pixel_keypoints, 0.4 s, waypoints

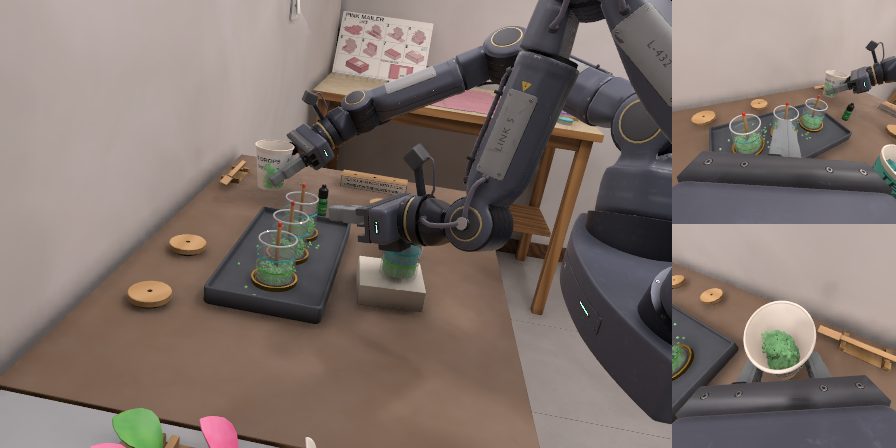R -130 -103 1236, -81 57 -12, -42 -44 79, 51. L 4 -16 907, -78 -7 62, 61 -23 75, 0. Base. Camera 462, 12 -91 -39

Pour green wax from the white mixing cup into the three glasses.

R482389513439446517430430514 L571491500 B500500500
